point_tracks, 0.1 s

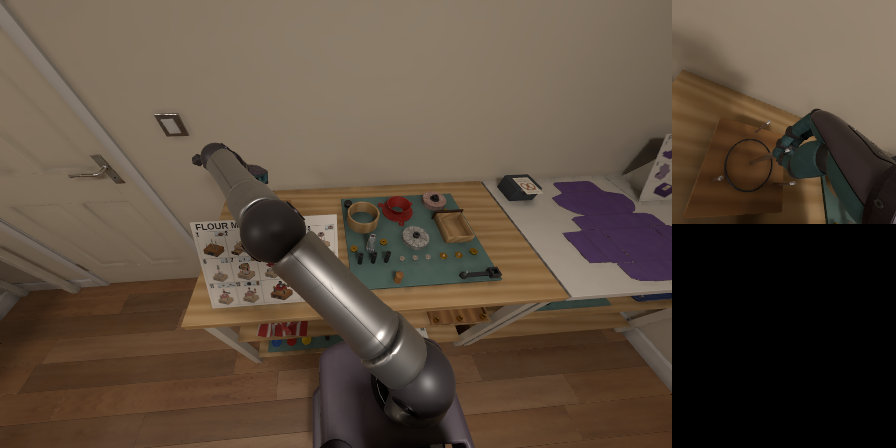R -286 -117 803, 0 66 75, 26 -73 63, 0, tips 13 44 123, 23 46 123, 5 50 121, -10 41 56, -22 41 51. Base. Camera 748, 0 -65 -76
0: (244.8, 161.4, 0.713)
1: (253.8, 192.1, 0.797)
2: (256.5, 188.6, 0.809)
3: (0.013, 0.044, 0.123)
4: (0.023, 0.046, 0.123)
5: (0.005, 0.050, 0.121)
6: (-0.010, 0.041, 0.056)
7: (-0.022, 0.041, 0.051)
base: (0.000, 0.000, 0.000)

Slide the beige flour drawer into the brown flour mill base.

0: (244.5, 158.9, 0.710)
1: (253.5, 189.8, 0.795)
2: (256.2, 186.2, 0.808)
3: (0.019, 0.070, 0.110)
4: (0.020, 0.039, 0.119)
5: (0.005, 0.044, 0.118)
6: (-0.010, 0.043, 0.056)
7: (-0.021, 0.041, 0.051)
